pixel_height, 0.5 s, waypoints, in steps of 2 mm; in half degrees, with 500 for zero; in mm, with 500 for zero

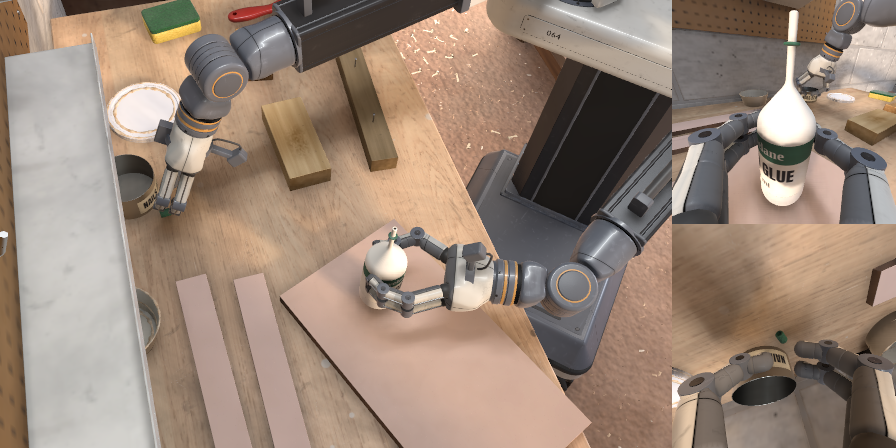R -213 855 577, -37 91 -20, 2 -21 -98, 20, tips 0 -19 129, 12 18 130, -12 17 130. L 97 796 431, -98 9 16, 16 2 99, 42, tips 0 32 145, 12 -27 146, -12 -28 146. Camera 1780, 4 85 53, 100 -5 0

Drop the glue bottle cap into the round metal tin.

R160214440501499495501t500500500i500500500m500500500 L380266493500500500485t500469489i500527490m500525491
